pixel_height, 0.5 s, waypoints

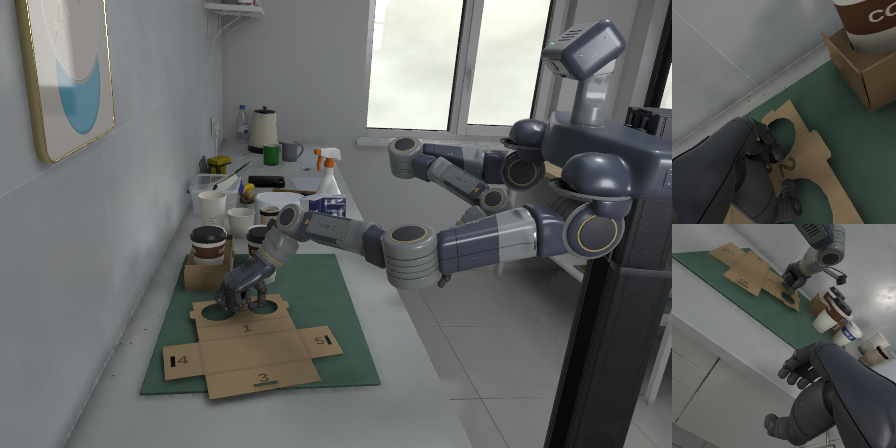R 252 523 1115, -17 99 -2, -98 -17 -13, 47, tips 15 16 124, 21 78 125, 4 77 125, -12 78 122, -27 80 109. L -176 568 999, -1 100 -1, 95 1 32, 15, tips 18 -25 107, 18 -65 108, 6 -44 66, -10 -41 59, -21 -40 54. Base. Camera 584, 2 33 94, 100 -6 0

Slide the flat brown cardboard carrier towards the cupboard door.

R428279061500500500499t500500500i500500501m500500500r500500500l500500500 L276305015500538500496t500499499i501505498m500500500r500499500l500500500 B500500500
